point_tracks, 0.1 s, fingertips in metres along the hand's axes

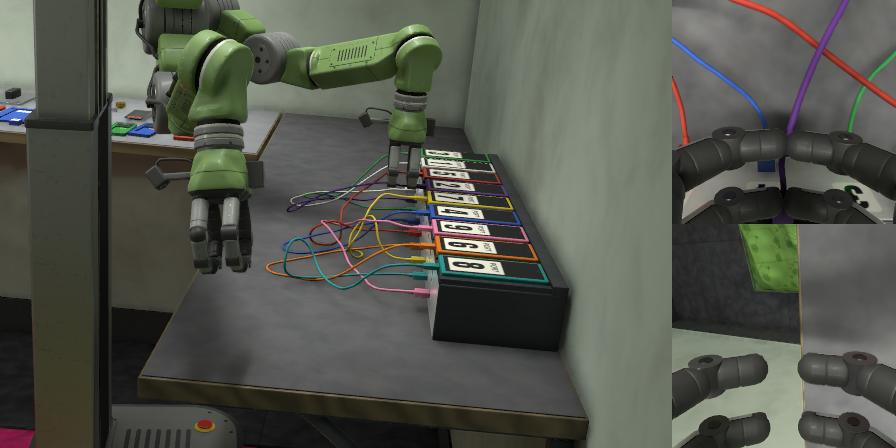R -134 61 1046, 5 100 -8, 6 8 100, 15, tips 18 -16 131, 18 15 130, -18 15 130, -18 -16 130. L 121 -68 1633, -8 94 33, 5 -32 94, 0, tips 18 8 131, 18 -6 131, -18 -7 131, -18 8 131. Base. Camera 523, 8 -95 -31
0: (219.4, 174.5, 1.055)
1: (220.5, 273.8, 1.028)
2: (225.9, 274.4, 1.063)
3 thumb: (0.018, -0.016, 0.131)
4 index: (0.018, 0.015, 0.130)
5 middle: (-0.018, 0.015, 0.130)
6 ring: (-0.018, -0.016, 0.130)
10: (406.8, 123.5, 1.593)
11: (399.6, 184.9, 1.642)
12: (399.8, 187.9, 1.623)
13 thumb: (0.018, 0.008, 0.131)
14 index: (0.018, -0.006, 0.131)
15 middle: (-0.018, -0.007, 0.131)
16 ring: (-0.018, 0.008, 0.131)
base: (0.000, 0.000, 0.000)

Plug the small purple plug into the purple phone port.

0: (221.1, 175.0, 1.056)
1: (222.1, 274.3, 1.029)
2: (227.4, 274.8, 1.063)
3 thumb: (0.018, -0.015, 0.131)
6 ring: (-0.018, -0.017, 0.130)
10: (405.5, 123.2, 1.593)
11: (398.4, 184.6, 1.642)
12: (398.6, 187.7, 1.623)
13 thumb: (0.018, -0.001, 0.126)
14 index: (0.018, 0.007, 0.123)
15 middle: (-0.018, 0.005, 0.124)
16 ring: (-0.018, -0.005, 0.124)
